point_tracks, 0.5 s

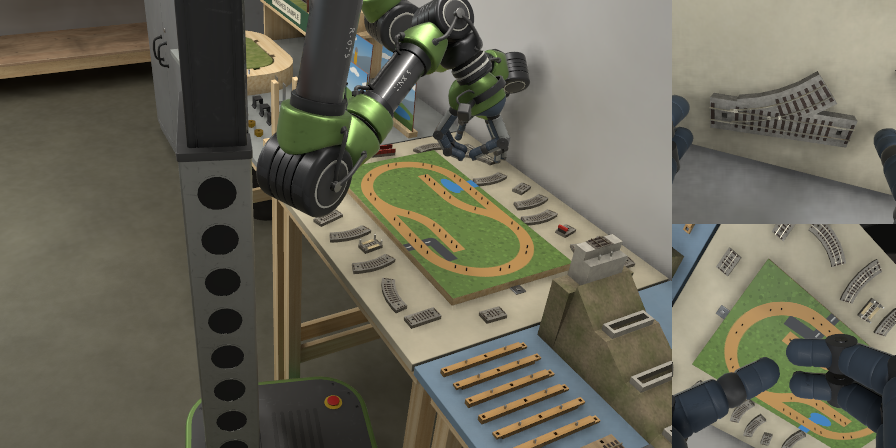R 223 -112 1151, -4 83 56, -94 -22 26, 5, tips 0 -11 129, 12 10 131, -12 10 131. L 370 -203 1741, 3 80 60, -63 -45 63, 124, tips 0 71 146, 12 -70 147, -12 -70 147. Base. Camera 1663, 4 -83 -55
0: (476.6, 91.1, 1.084)
1: (473.0, 158.5, 1.147)
2: (458.7, 155.8, 1.154)
3: (0.000, -0.011, 0.129)
4: (0.012, 0.010, 0.131)
5: (-0.012, 0.010, 0.131)
10: (483.0, 102.1, 1.669)
11: (457.4, 134.0, 1.787)
12: (500.1, 155.1, 1.696)
13: (0.000, 0.071, 0.146)
14: (0.012, -0.070, 0.147)
15: (-0.012, -0.070, 0.147)
base: (0.000, 0.000, 0.000)

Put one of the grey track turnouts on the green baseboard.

0: (476.6, 91.1, 1.084)
1: (473.0, 158.5, 1.147)
2: (458.8, 155.8, 1.154)
3: (0.000, -0.012, 0.129)
4: (0.012, 0.010, 0.130)
5: (-0.012, 0.010, 0.130)
10: (482.1, 107.6, 1.677)
11: (456.8, 139.0, 1.794)
12: (499.1, 160.2, 1.703)
